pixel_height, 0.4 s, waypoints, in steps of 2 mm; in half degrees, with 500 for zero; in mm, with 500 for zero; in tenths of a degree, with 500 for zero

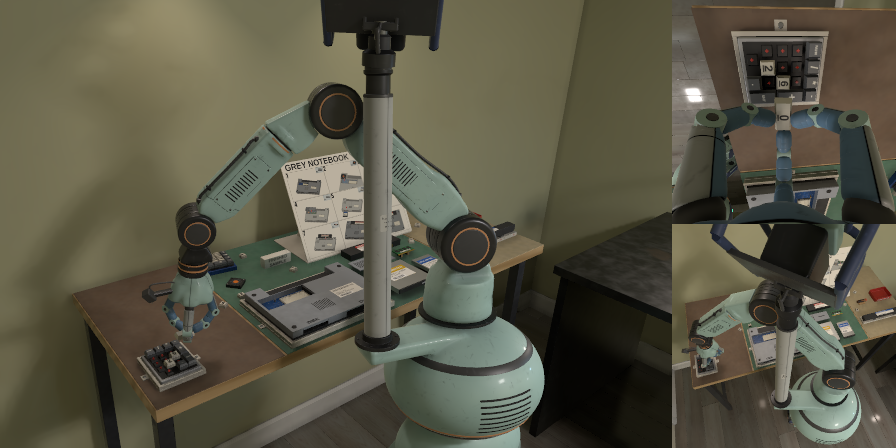R -292 693 1022, -13 99 1, -14 -3 99, 17, tips 0 -19 133, 14 9 133, -12 7 132. Base. Camera 1617, 1 39 92, 100 -3 0

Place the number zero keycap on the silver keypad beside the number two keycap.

R172357452499497486485t500505497i495494495m502500500
